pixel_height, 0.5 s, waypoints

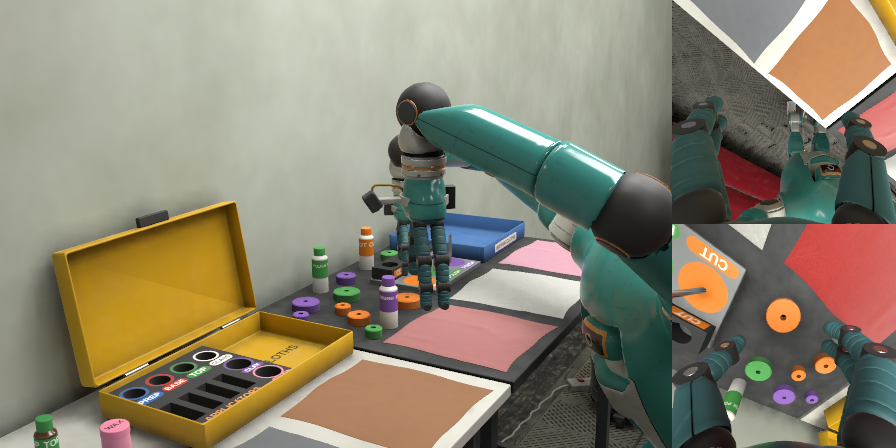R 135 495 1639, 0 100 0, 9 0 -100, 86, tips 0 -52 145, 12 51 147, -12 51 147. L 111 350 1061, 0 100 0, -9 0 100, 126, tips 0 75 145, 12 -74 147, -12 -74 147. Base. Camera 597, -1 24 97, 100 3 0

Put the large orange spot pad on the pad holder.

R406277062500500500501t500500500i500500500m500500500 B500500500
